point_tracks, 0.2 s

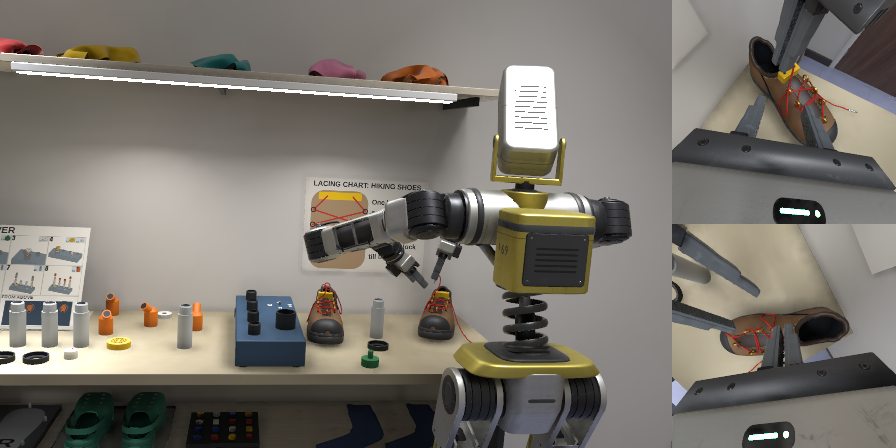R 307 158 1941, -32 92 23, 21 -16 96, 4. L 248 172 1900, 60 65 47, 44 22 -87, 50. Base. Camera 554, 6 -99 -13
0: (448.2, 238.7, 1.914)
1: (434.1, 275.2, 1.929)
2: (434.6, 273.3, 1.952)
10: (394.9, 255.0, 1.844)
11: (423.7, 283.2, 1.870)
12: (410.8, 276.3, 1.931)
base: (0.000, 0.000, 0.000)

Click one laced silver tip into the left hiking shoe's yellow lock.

0: (445.2, 238.6, 1.923)
1: (435.5, 276.3, 1.936)
2: (435.9, 274.8, 1.955)
10: (404.2, 255.6, 1.830)
11: (430.2, 283.4, 1.870)
12: (413.4, 277.5, 1.924)
